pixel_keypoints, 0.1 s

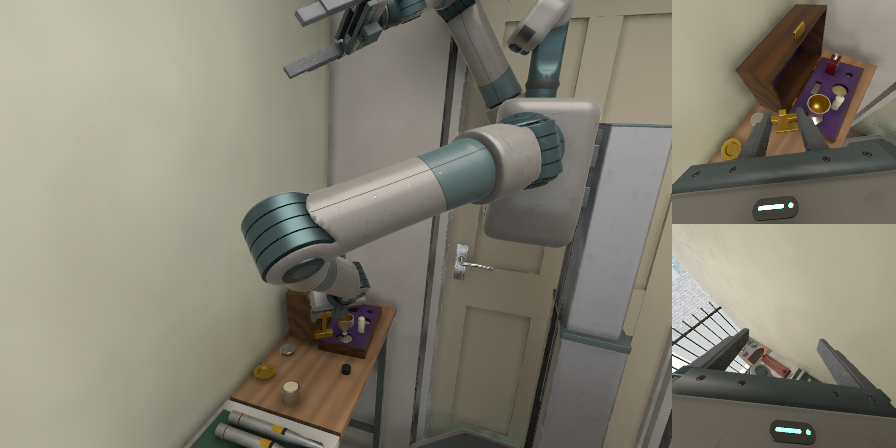R -66 -308 642, -79 52 -34, -26 22 94, 128. L -33 248 1010, -25 49 84, 95 -6 32, 46. Camera 661, 3 -96 -28

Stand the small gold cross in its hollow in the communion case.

R514199500 L509574526500597520483603514
